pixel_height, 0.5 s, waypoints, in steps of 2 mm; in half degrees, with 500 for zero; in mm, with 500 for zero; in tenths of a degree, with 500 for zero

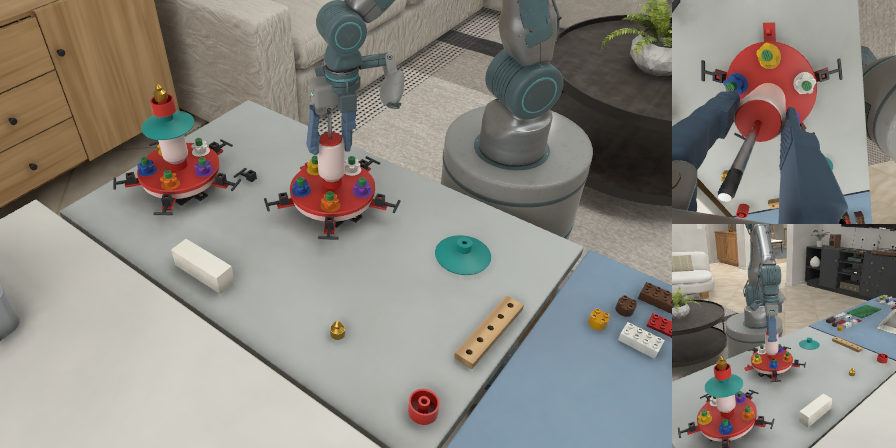R -7 725 1051, -1 100 0, 96 1 26, 54. Base. Camera 1640, -2 67 74, 100 3 0

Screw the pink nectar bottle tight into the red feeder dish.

R340150457500611499491 B500500500
